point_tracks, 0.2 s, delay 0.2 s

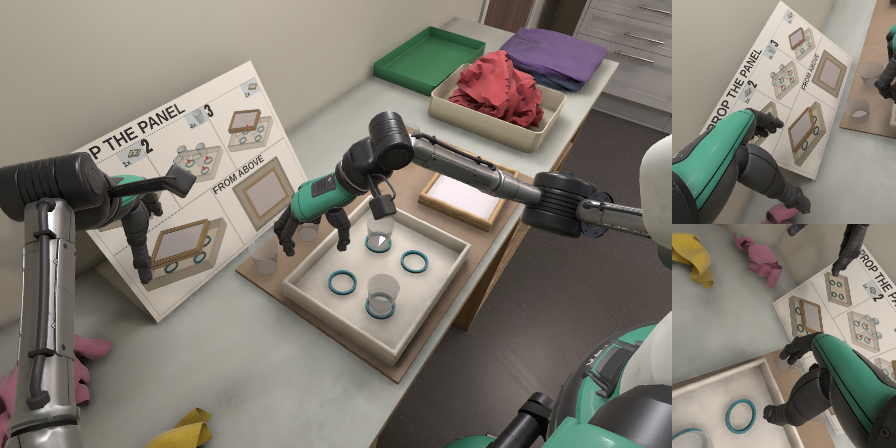R -33 35 710, -1 69 73, -100 2 -3, 68, tips 15 6 125, 24 89 126, 7 89 126, -9 41 66, -22 39 59. L -255 22 593, -1 68 74, 19 72 -66, 96, tips 15 12 123, 21 -106 124, 4 -106 125, -13 -107 122, -28 -104 102. Camera 666, 2 -68 -73
0: (313.1, 189.8, 0.622)
1: (342.0, 243.8, 0.711)
2: (288.0, 244.8, 0.708)
3: (0.015, 0.006, 0.125)
4: (0.024, 0.089, 0.126)
5: (0.007, 0.089, 0.126)
6: (-0.009, 0.041, 0.066)
7: (-0.022, 0.039, 0.059)
10: (116.7, 171.9, 0.505)
11: (143.8, 272.9, 0.554)
12: (151.8, 209.1, 0.631)
13: (0.015, 0.012, 0.123)
14: (0.021, -0.106, 0.124)
15: (0.004, -0.106, 0.125)
16: (-0.013, -0.107, 0.122)
17: (-0.028, -0.104, 0.102)

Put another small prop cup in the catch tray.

0: (258.1, 178.1, 0.653)
1: (292.3, 232.3, 0.740)
2: (240.6, 230.9, 0.741)
3: (0.015, 0.005, 0.125)
6: (-0.009, 0.041, 0.065)
7: (-0.021, 0.039, 0.059)
10: (116.6, 172.0, 0.504)
11: (143.8, 273.0, 0.554)
12: (151.8, 209.2, 0.631)
